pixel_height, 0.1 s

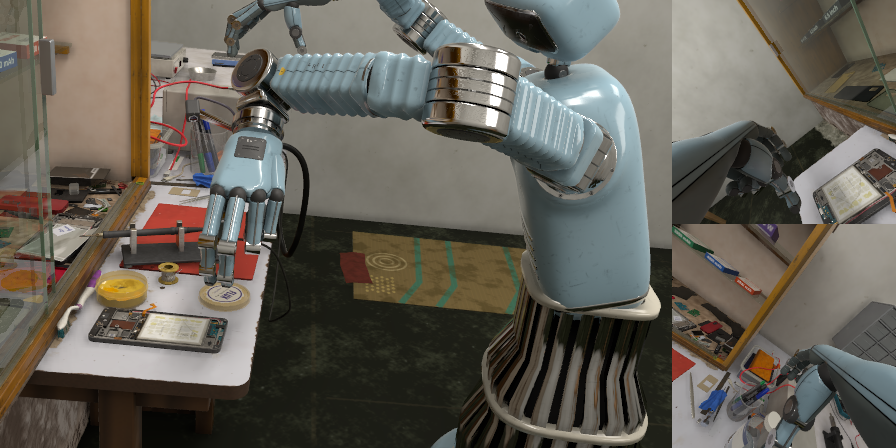R -101 253 1376, 0 100 0, -99 0 10, 108, tips 16 23 126, 25 155 127, 7 155 127, -11 156 122, -28 156 103. L -91 387 771, -3 100 -5, 0 5 100, 58, tips 16 -52 128, 26 -126 127, 7 -126 127, -9 -63 70, -21 -61 61. Camera 497, 4 39 92, 99 -11 0

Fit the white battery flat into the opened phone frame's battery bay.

R266052244 L236256118500500499501t500500500m500500500r500500502l501500501
